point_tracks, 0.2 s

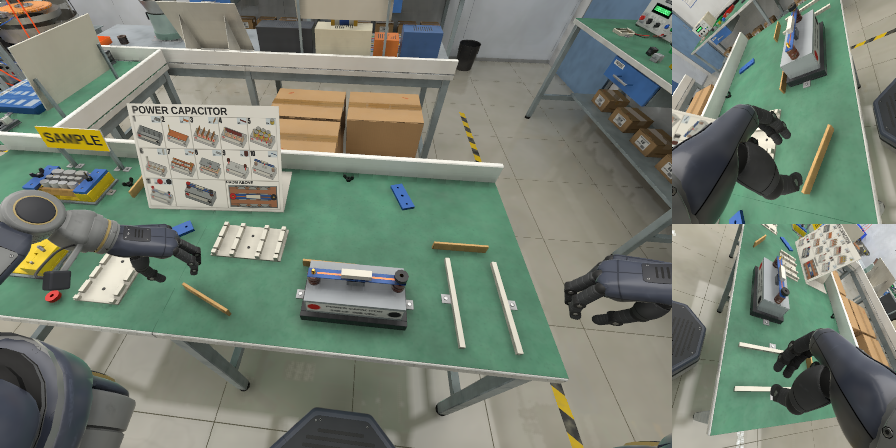R 408 144 455, 0 64 77, -85 -40 33, 15, tips 15 32 124, 24 62 125, 6 62 125, -10 40 66, -21 39 59. L -331 100 588, 3 64 77, -93 30 -22, 48, tips 15 -15 124, 24 -78 125, 7 -78 126, -10 -40 66, -21 -39 59. Base. Head 6 50. Camera 649, 0 -64 -77
0: (652.3, 275.7, 0.363)
1: (601.2, 318.4, 0.449)
2: (575.8, 307.3, 0.461)
3: (0.015, 0.032, 0.124)
4: (0.024, 0.062, 0.125)
5: (0.006, 0.062, 0.125)
6: (-0.010, 0.040, 0.066)
7: (-0.021, 0.039, 0.059)
10: (144.2, 236.1, 0.496)
11: (158.4, 276.7, 0.580)
12: (192.7, 265.6, 0.595)
13: (0.015, -0.015, 0.124)
14: (0.024, -0.078, 0.125)
15: (0.007, -0.078, 0.126)
16: (-0.010, -0.040, 0.066)
17: (-0.021, -0.039, 0.059)
base: (0.000, 0.000, 0.000)
head: (0.110, 0.874)

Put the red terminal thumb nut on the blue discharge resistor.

0: (652.3, 275.6, 0.363)
1: (601.3, 318.4, 0.450)
2: (575.8, 307.2, 0.461)
10: (112.3, 237.2, 0.501)
11: (130.7, 280.0, 0.581)
12: (164.9, 263.4, 0.605)
16: (-0.010, -0.040, 0.065)
